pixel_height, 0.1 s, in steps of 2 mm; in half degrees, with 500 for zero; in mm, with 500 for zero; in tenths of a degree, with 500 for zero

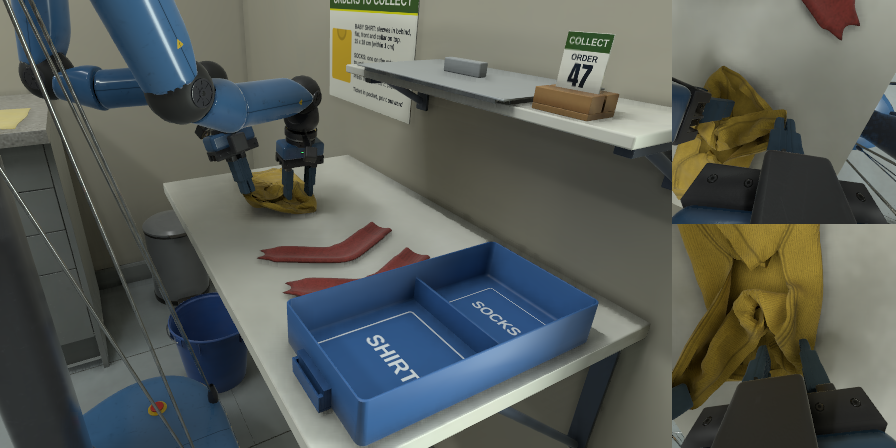R -82 401 990, -7 99 12, 88 1 47, 41. L -185 364 919, 28 95 -11, -76 15 -63, 2. Base. Camera 1257, 1 44 90, 100 -1 0

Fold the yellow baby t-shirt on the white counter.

R297193424500500500500 L245186447500500500498 B500500500
